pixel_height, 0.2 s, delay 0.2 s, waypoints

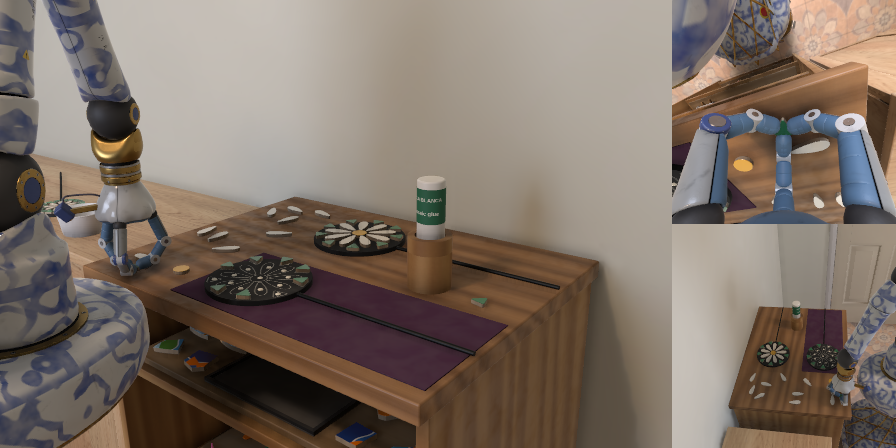R -335 394 995, 0 100 0, -2 0 100, 10, tips 0 -14 131, 11 6 131, -11 6 131. Base. Camera 391, -1 31 95, 100 3 0

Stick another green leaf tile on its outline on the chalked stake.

R133269000500500500490t500504498i494496496m507496496 B499501500
